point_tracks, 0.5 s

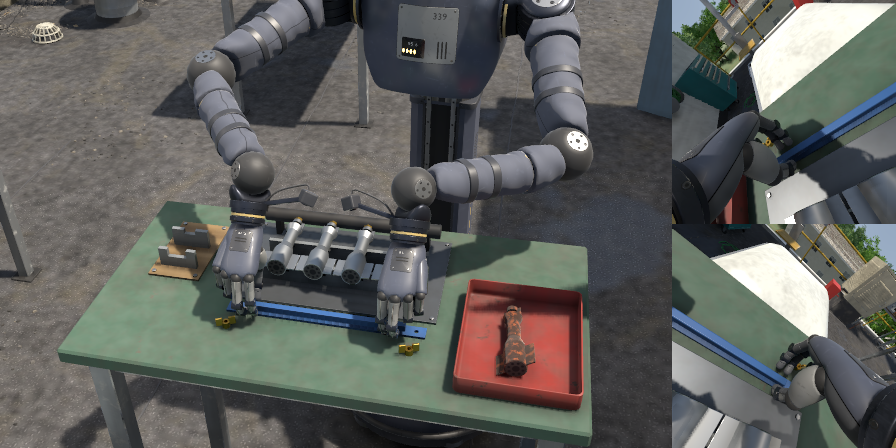R -144 134 1361, 4 82 58, -24 57 -79, 24, tips 15 28 124, 24 67 125, 6 66 126, -10 40 66, -21 39 60. L 93 161 1309, 4 82 58, 24 -57 79, 23, tips 15 -28 124, 24 -65 125, 6 -66 125, -10 -40 66, -21 -39 60. Base. Camera 908, -3 -82 -58
0: (244.5, 244.9, 1.292)
1: (255.7, 292.4, 1.378)
2: (247.6, 308.7, 1.344)
3: (0.015, 0.028, 0.124)
4: (0.024, 0.067, 0.125)
5: (0.006, 0.066, 0.126)
6: (-0.010, 0.040, 0.066)
7: (-0.021, 0.039, 0.060)
10: (391.5, 262.9, 1.239)
11: (393.4, 311.3, 1.326)
12: (388.6, 328.4, 1.292)
13: (0.015, -0.028, 0.124)
14: (0.024, -0.065, 0.125)
15: (0.006, -0.066, 0.125)
16: (-0.010, -0.040, 0.066)
17: (-0.021, -0.039, 0.060)
base: (0.000, 0.000, 0.000)

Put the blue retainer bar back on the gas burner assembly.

0: (244.4, 245.8, 1.293)
1: (254.2, 296.1, 1.373)
2: (248.8, 306.7, 1.351)
3: (0.015, 0.034, 0.124)
4: (0.024, 0.059, 0.125)
5: (0.006, 0.055, 0.125)
7: (-0.021, 0.039, 0.059)
10: (391.7, 263.8, 1.241)
11: (392.6, 315.4, 1.321)
12: (389.7, 325.9, 1.300)
13: (0.015, -0.036, 0.124)
14: (0.024, -0.055, 0.126)
15: (0.006, -0.057, 0.125)
